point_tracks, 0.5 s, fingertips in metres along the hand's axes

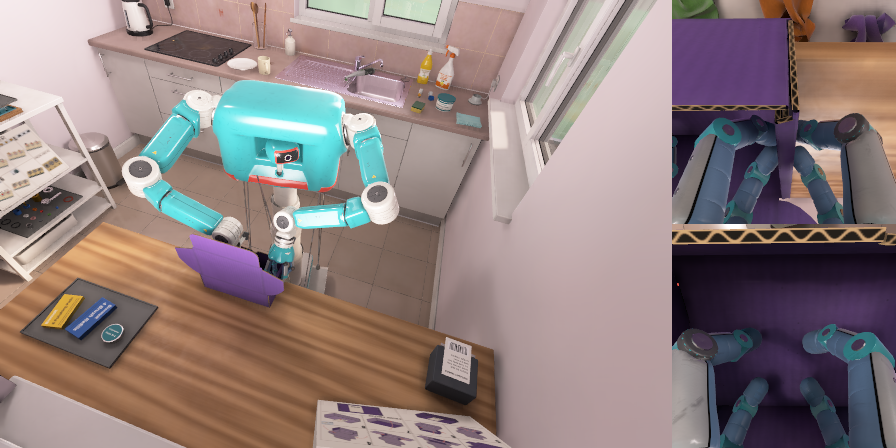R -342 170 1118, -11 68 72, 46 68 -57, 45, tips 0 -31 122, 28 0 122, 0 28 122, -27 0 122. L -193 178 1084, -21 91 37, 83 -3 55, 13, tips 0 15 119, 11 0 118, 0 -11 119, -15 0 120. Base. Camera 1840, 10 -69 -72
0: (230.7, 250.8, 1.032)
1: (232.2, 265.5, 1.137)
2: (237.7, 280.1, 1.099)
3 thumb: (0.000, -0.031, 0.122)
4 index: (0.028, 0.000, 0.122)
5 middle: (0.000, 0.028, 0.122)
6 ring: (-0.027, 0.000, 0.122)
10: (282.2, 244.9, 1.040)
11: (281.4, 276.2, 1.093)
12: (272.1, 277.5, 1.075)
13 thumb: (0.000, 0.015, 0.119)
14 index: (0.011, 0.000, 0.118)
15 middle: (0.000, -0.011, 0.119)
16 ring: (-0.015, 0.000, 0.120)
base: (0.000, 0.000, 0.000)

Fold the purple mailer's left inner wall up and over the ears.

0: (229.8, 246.8, 1.017)
1: (231.6, 262.7, 1.120)
2: (236.7, 276.1, 1.086)
3 thumb: (0.000, -0.026, 0.122)
4 index: (0.024, 0.000, 0.121)
5 middle: (0.000, 0.024, 0.121)
6 ring: (-0.023, 0.000, 0.121)
10: (282.2, 245.0, 1.041)
11: (279.6, 276.6, 1.090)
12: (273.9, 277.3, 1.079)
13 thumb: (0.000, 0.012, 0.118)
14 index: (0.007, 0.000, 0.116)
15 middle: (0.000, -0.006, 0.116)
16 ring: (-0.008, 0.000, 0.117)
